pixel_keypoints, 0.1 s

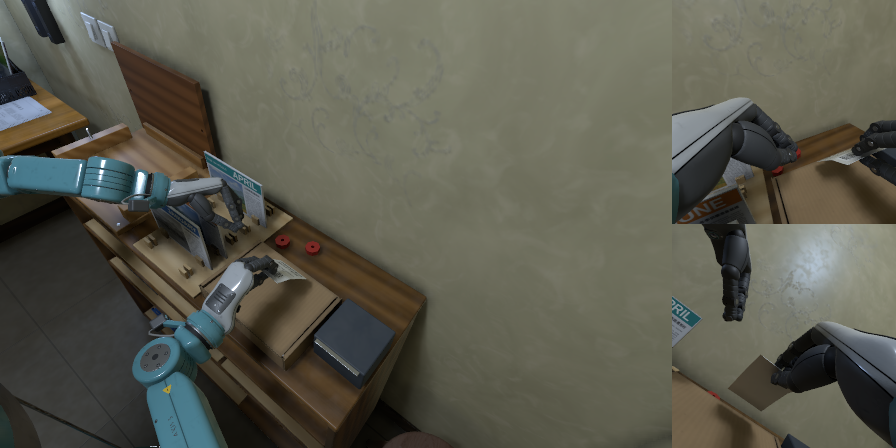R -132 89 650, 42 -10 90, 40 -87 -28, 0, tips 15 41 125, 21 54 125, 4 54 125. L -197 -1 687, 54 72 44, -62 69 -38, 0, tips 14 -40 124, 22 -49 125, 5 -50 125. Base. Camera 700, 6 -69 -72

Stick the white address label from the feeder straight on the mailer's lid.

R377588518421572516426556514t500503499i500499500m500500499 L357427500t500497499i501498500m500501500 B500500500
